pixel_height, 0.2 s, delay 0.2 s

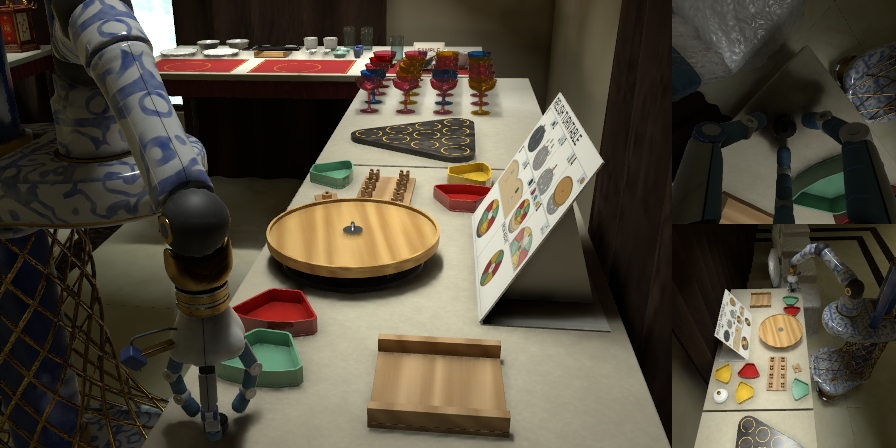R -160 548 709, 0 100 0, -12 0 99, 47, tips 0 -31 147, 27 16 147, -27 15 147. Base. Camera 574, -1 39 92, 100 2 0

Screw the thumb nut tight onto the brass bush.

R215417016500500500499t500501500i499500500m501499500
